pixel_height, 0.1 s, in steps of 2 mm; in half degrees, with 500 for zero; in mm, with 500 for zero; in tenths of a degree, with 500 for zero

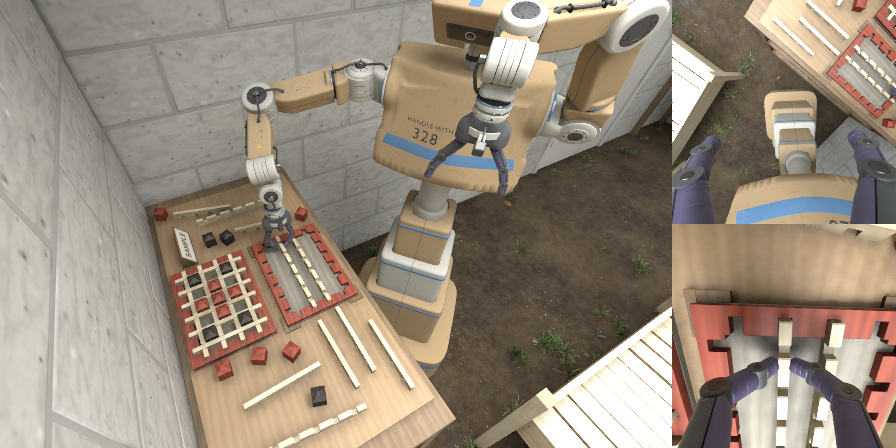R -168 875 725, 4 100 -4, 88 -1 47, 8, tips 0 -12 145, 0 12 146. L 271 447 548, 0 100 0, -93 0 37, 126, tips 0 75 146, 0 -74 147. Base. Camera 1718, 1 73 69, 100 -1 0

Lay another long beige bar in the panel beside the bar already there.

R281244421500500500506t500497500i500503500 L464180635500500500500 B500500500
